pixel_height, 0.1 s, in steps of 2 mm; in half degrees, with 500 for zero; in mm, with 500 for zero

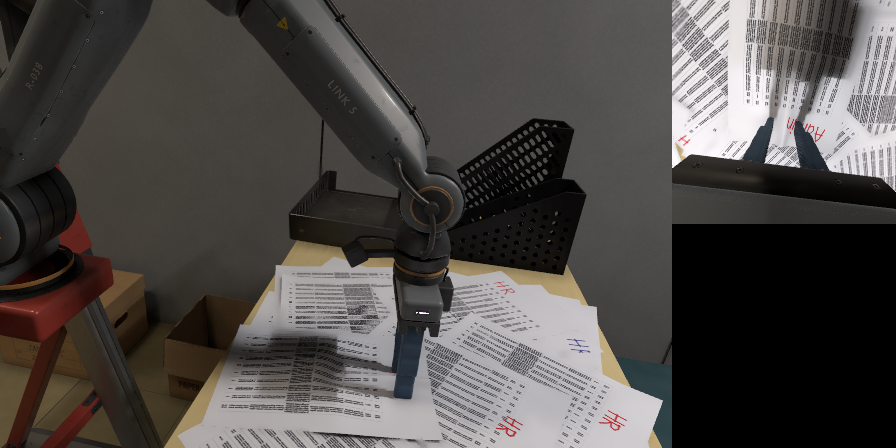R 122 461 531, 0 100 0, 5 0 100, 39. Camera 1225, 3 40 92, 100 -6 0

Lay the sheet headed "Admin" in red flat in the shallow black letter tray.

R402377380500500500497
